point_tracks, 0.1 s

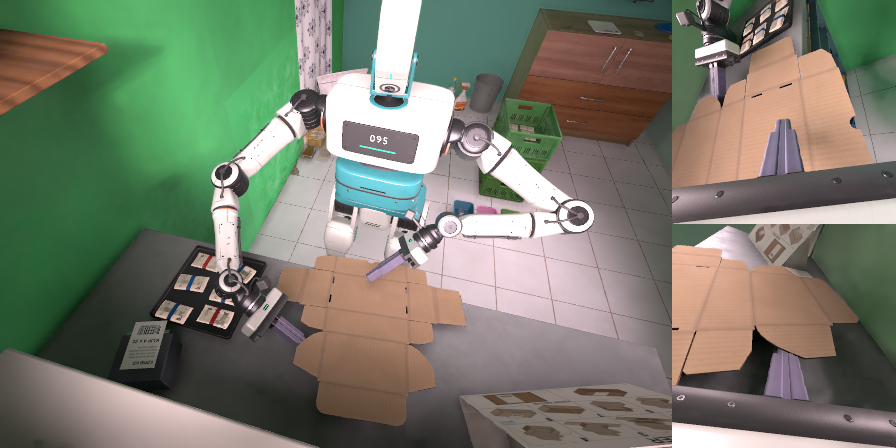R -66 313 856, 77 63 6, -39 54 -74, 0. L 103 151 984, -78 58 25, 5 -33 94, 0. Base. Camera 878, 2 -66 -75
0: (271.3, 317.9, 0.849)
1: (310.4, 344.2, 0.863)
2: (306.8, 350.7, 0.849)
10: (404.9, 252.0, 0.953)
11: (370.4, 273.6, 0.993)
12: (370.8, 276.9, 0.974)
base: (0.000, 0.000, 0.000)

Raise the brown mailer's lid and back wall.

0: (271.3, 317.9, 0.849)
1: (310.4, 344.2, 0.863)
2: (306.8, 350.7, 0.848)
10: (404.2, 252.5, 0.958)
11: (369.2, 274.0, 0.992)
12: (369.7, 277.2, 0.972)
